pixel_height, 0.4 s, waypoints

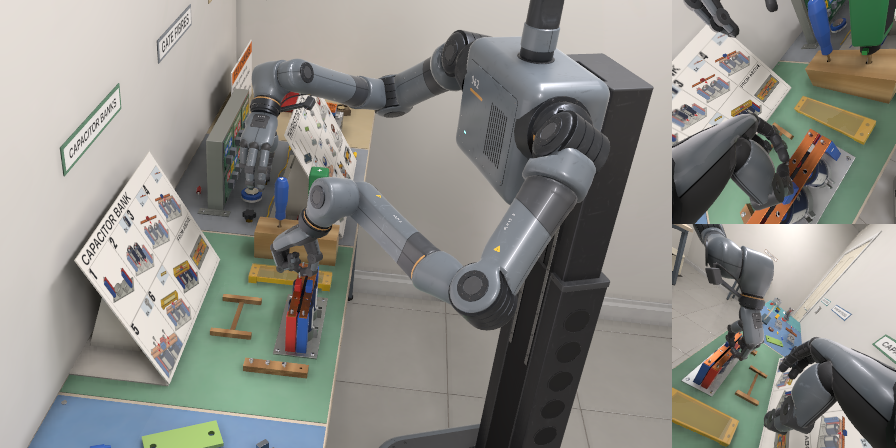R -108 812 1492, -4 98 -21, -18 -21 -96, 59, tips 17 9 124, 27 84 125, 6 84 125, -13 40 66. L -17 944 1335, 15 98 -9, 88 -18 -44, 0, tips 17 -36 108, 24 -53 109, 6 -44 66, -13 -42 59. Base. Camera 1056, 3 52 85, 100 -6 0

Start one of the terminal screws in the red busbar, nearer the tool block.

R260177244500500500501t500499500i500500500m500500500r500500500 L299274112489451490500t501495498i500503499m500500500r500500500 B500500500
